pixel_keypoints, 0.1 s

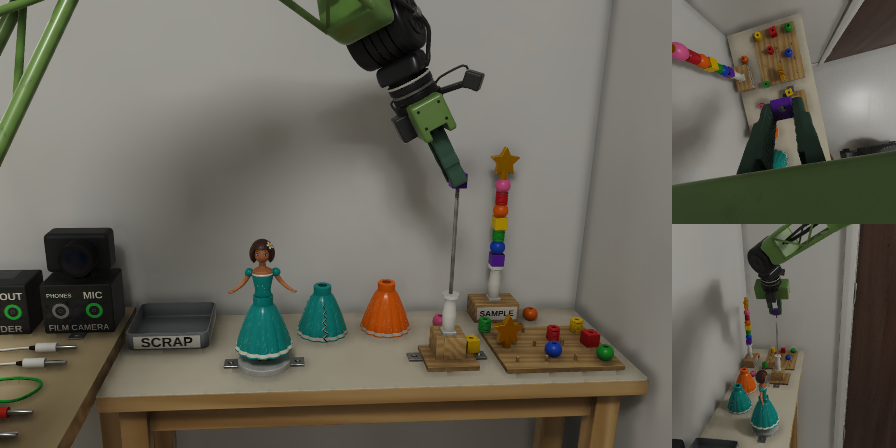R 178 -59 919, 47 84 28, 8 27 -96, 21. Base. Camera 465, 1 -96 -27

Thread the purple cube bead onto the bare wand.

R584347505617451502623458508 B500500500
